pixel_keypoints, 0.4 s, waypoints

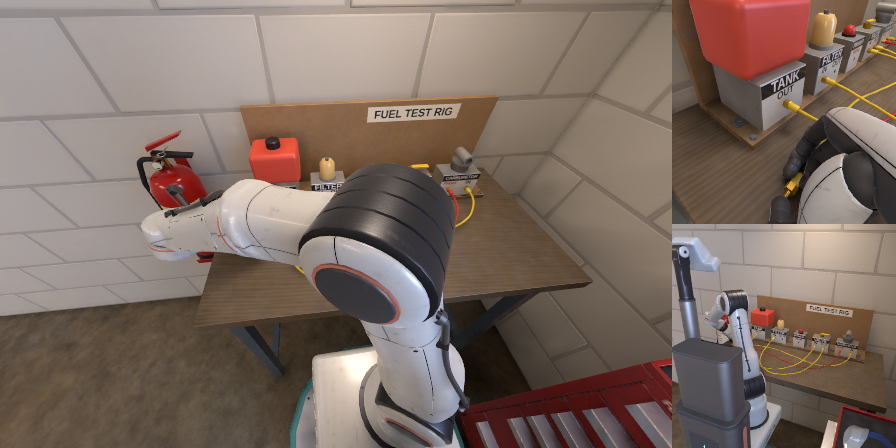R -269 26 717, -30 29 91, 85 -34 39, 12, tips 24 43 155, 25 91 157, 9 62 105, -14 57 94, -30 55 85. Base. Camera 1407, 0 -68 -73

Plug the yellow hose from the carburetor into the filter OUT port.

R409484463404509463418501470t500500500i500500500m500500500r500500500l500500499 B500500500
